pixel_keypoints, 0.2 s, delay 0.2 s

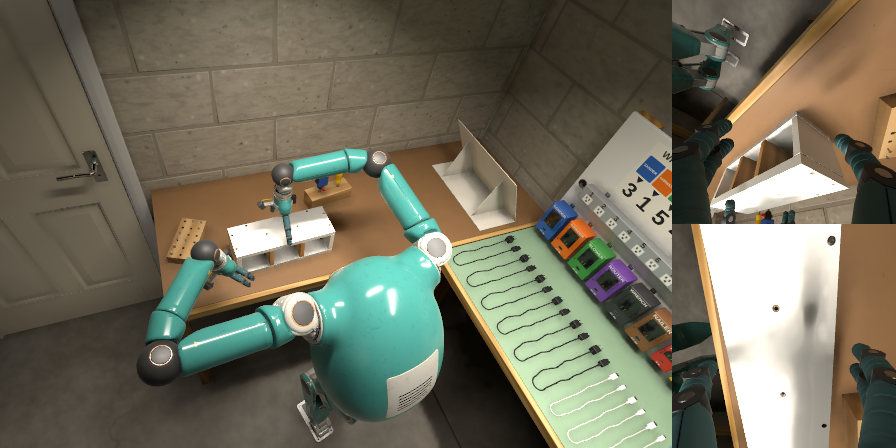R -190 3 1387, -12 66 74, -39 -72 58, 126, tips 0 -81 142, 12 80 143, -12 80 143. L -330 155 1259, 7 33 94, -89 -41 21, 112, tips 0 65 146, 12 -64 147, -12 -64 147. Base. Camera 1234, 12 -63 -77

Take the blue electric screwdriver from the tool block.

R458431502455490501456448503t500514503i500488503m500489503 L384557500383560498411581502t500489500i500516500m500518500 B500500500
